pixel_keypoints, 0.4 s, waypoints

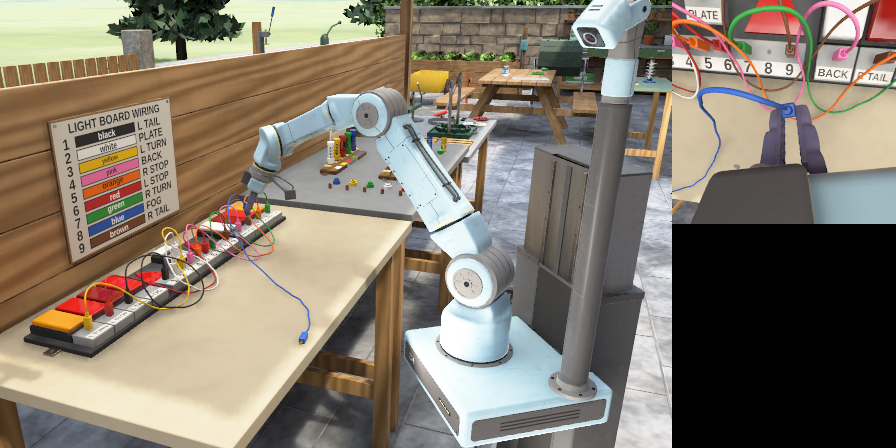R -230 -46 1583, -41 85 34, 8 -33 94, 12. Base. Camera 1460, 0 -94 -33

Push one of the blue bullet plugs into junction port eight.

R410446486385496500389492492 B500500500
